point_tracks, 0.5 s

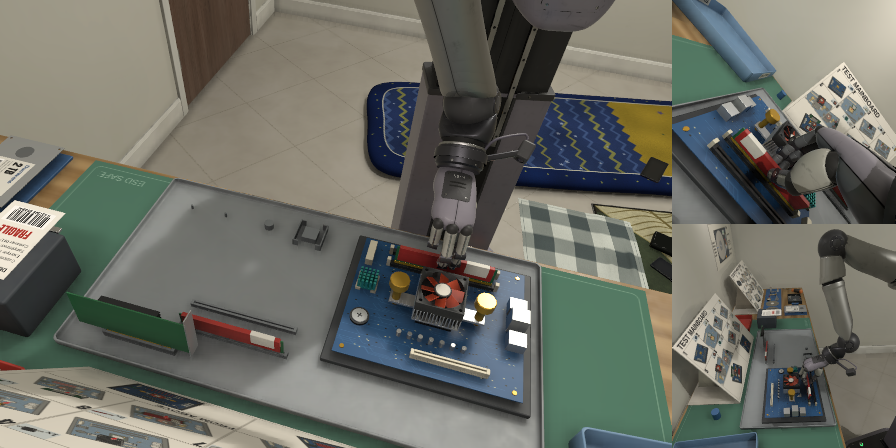R 148 44 659, -9 80 60, -21 57 -79, 2, tips 13 33 104, 20 48 105, 5 47 104, -8 36 48. Base. Camera 1361, 6 -69 -73
0: (469.7, 178.5, 0.588)
1: (447.3, 250.8, 0.668)
2: (446.7, 261.4, 0.650)
3: (0.013, 0.033, 0.104)
4: (0.020, 0.048, 0.105)
5: (0.005, 0.047, 0.104)
6: (-0.008, 0.036, 0.048)
base: (0.000, 0.000, 0.000)

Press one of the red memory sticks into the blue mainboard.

0: (468.5, 181.9, 0.591)
1: (446.4, 254.0, 0.670)
2: (445.9, 263.5, 0.655)
3: (0.013, 0.039, 0.102)
4: (0.019, 0.045, 0.104)
5: (0.005, 0.045, 0.104)
6: (-0.008, 0.035, 0.048)
